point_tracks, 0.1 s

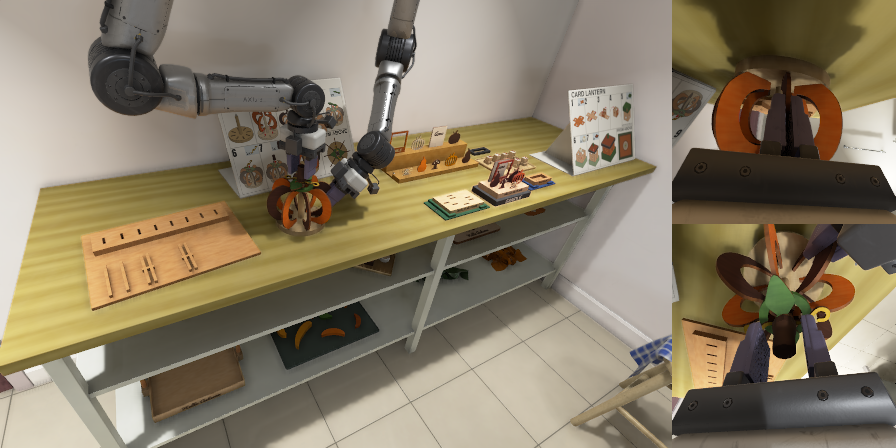R -83 -133 855, -8 81 59, 89 32 -33, 34. L -19 -68 930, -69 68 24, 30 58 -76, 4. Base. Camera 555, 7 -81 -59
0: (301.9, 119.9, 0.785)
1: (291.4, 165.3, 0.864)
2: (310.7, 171.3, 0.846)
10: (360.0, 164.5, 0.901)
11: (329.1, 199.7, 0.921)
12: (326.6, 195.0, 0.939)
base: (0.000, 0.000, 0.000)

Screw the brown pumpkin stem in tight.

0: (302.3, 120.0, 0.785)
1: (290.0, 167.7, 0.854)
2: (312.5, 169.3, 0.856)
10: (360.1, 164.5, 0.901)
11: (329.0, 199.5, 0.922)
12: (326.7, 195.2, 0.939)
